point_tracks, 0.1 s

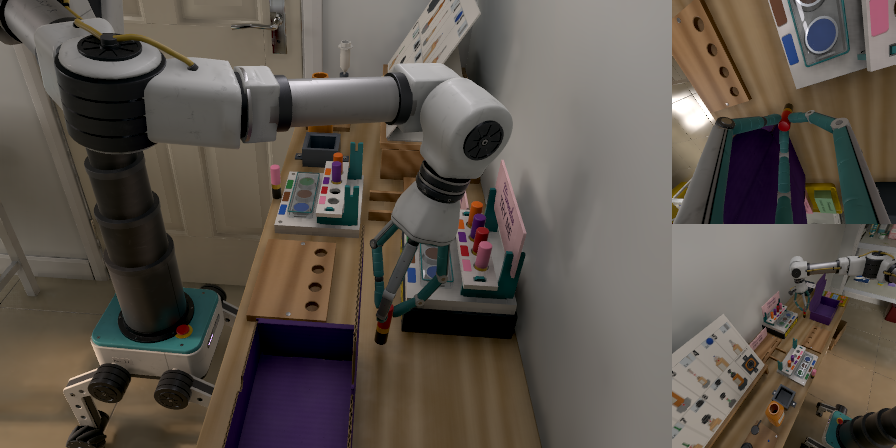R 71 118 765, -25 78 57, 56 60 -57, 13, tips 0 -11 199, 12 7 199, -12 7 199. Base. Camera 1486, 1 -79 -61
0: (414.1, 241.8, 0.697)
1: (378.3, 299.2, 0.775)
2: (393.0, 315.4, 0.756)
3: (0.000, -0.011, 0.199)
4: (0.012, 0.007, 0.199)
5: (-0.012, 0.007, 0.199)
base: (0.000, 0.000, 0.000)

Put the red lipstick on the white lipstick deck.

0: (420.5, 198.4, 0.681)
1: (386.0, 264.9, 0.754)
2: (395.7, 274.4, 0.743)
3: (0.000, 0.004, 0.193)
4: (-0.009, -0.006, 0.191)
5: (0.009, -0.004, 0.191)
